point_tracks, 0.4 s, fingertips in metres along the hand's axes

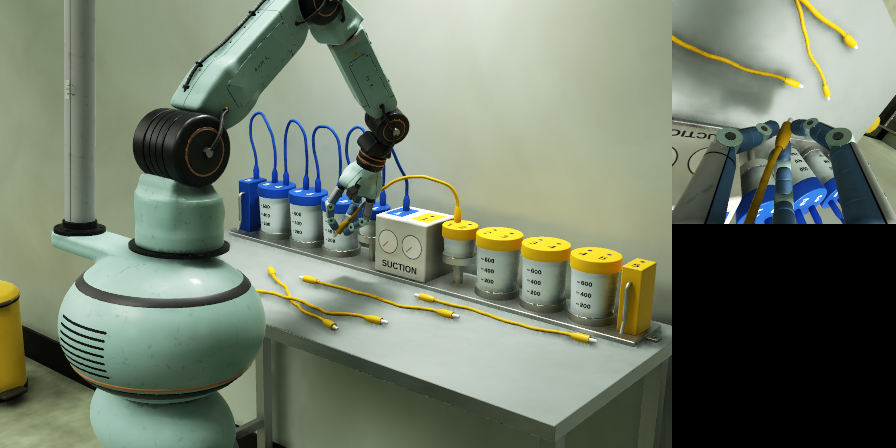R 16 3 2022, -35 84 42, -65 -54 54, 16, tips 0 -15 147, 15 9 147, -13 7 147. Base. Camera 676, 0 -96 -27
0: (362.6, 176.5, 1.972)
1: (347.8, 228.9, 2.012)
2: (337.0, 220.0, 2.031)
3 thumb: (0.000, -0.015, 0.147)
4 index: (0.015, 0.009, 0.147)
5 middle: (-0.013, 0.007, 0.147)
base: (0.000, 0.000, 0.000)

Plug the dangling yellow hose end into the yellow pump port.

0: (364.7, 177.0, 1.973)
1: (346.9, 228.8, 2.011)
2: (336.5, 219.6, 2.030)
4 index: (0.013, 0.008, 0.146)
5 middle: (-0.014, 0.008, 0.147)
